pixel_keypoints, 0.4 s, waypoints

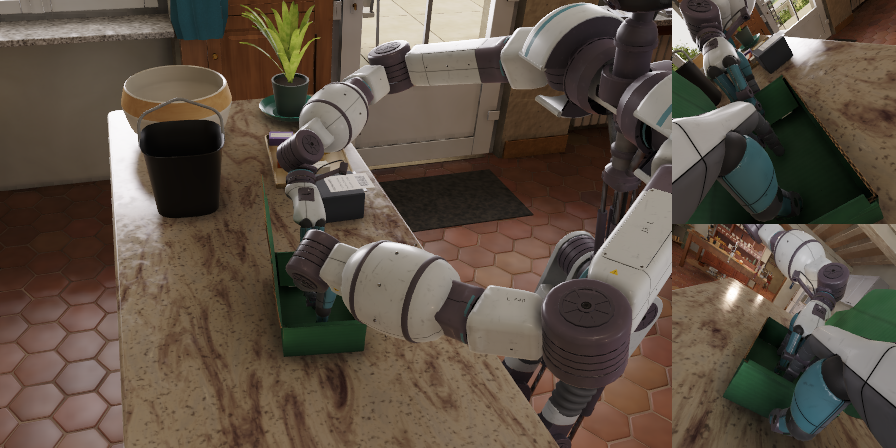R -51 81 1496, 0 97 23, 8 23 -97, 22, tips 21 29 153, 22 88 154, 8 54 90. L -36 183 1392, -5 84 55, 12 55 -83, 38, tips 22 -18 153, 22 -99 155, 9 -55 93. Base. Camera 938, 3 -84 -55

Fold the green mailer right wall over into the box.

R474475502474552500475559504t500505499i500495500m500500499 L483574508484661505480629508t502501501i499496500m500500500 B500500500
